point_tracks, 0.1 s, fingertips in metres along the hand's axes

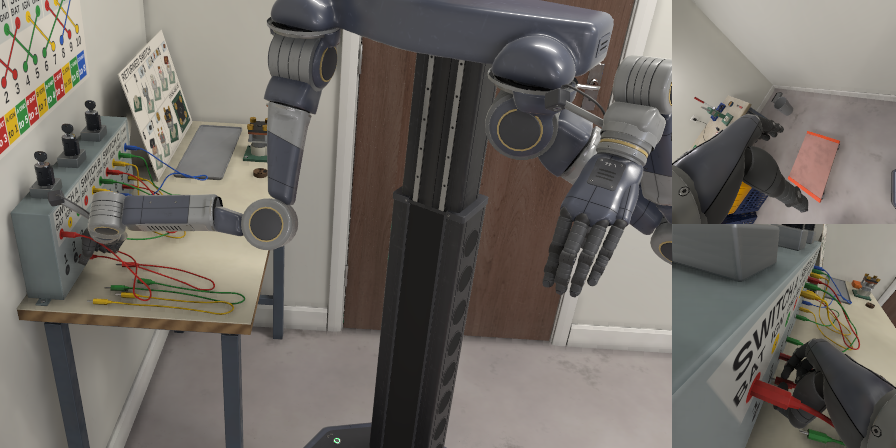R -525 72 1502, -49 75 46, 5 -50 86, 1, tips 17 34 107, 19 55 110, 7 45 63, -10 43 56, -22 41 51. L 298 45 909, -5 86 50, 58 -39 72, 96, tips 15 12 123, 21 -106 124, 4 -106 125, -13 -107 122, -28 -104 102. Base. Camera 885, 5 -86 -50
0: (104.3, 214.2, 1.447)
1: (83.2, 259.9, 1.493)
2: (86.7, 254.5, 1.511)
3 thumb: (0.017, 0.034, 0.107)
4 index: (0.019, 0.055, 0.110)
5 middle: (0.007, 0.045, 0.063)
6 ring: (-0.010, 0.043, 0.056)
7 little: (-0.022, 0.041, 0.051)
10: (591.0, 173.9, 0.849)
11: (584.6, 240.3, 0.951)
12: (553.1, 278.8, 0.868)
13 thumb: (0.015, 0.012, 0.123)
14 index: (0.021, -0.106, 0.124)
15 middle: (0.004, -0.106, 0.125)
16 ring: (-0.013, -0.107, 0.122)
17 little: (-0.028, -0.104, 0.102)
base: (0.000, 0.000, 0.000)

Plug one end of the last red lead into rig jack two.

0: (103.8, 215.8, 1.447)
1: (80.8, 260.3, 1.492)
2: (84.1, 255.1, 1.510)
3 thumb: (0.020, 0.047, 0.099)
4 index: (0.022, 0.041, 0.100)
5 middle: (0.007, 0.045, 0.062)
7 little: (-0.021, 0.041, 0.052)
10: (590.6, 173.8, 0.849)
11: (584.2, 240.3, 0.951)
12: (552.7, 278.7, 0.868)
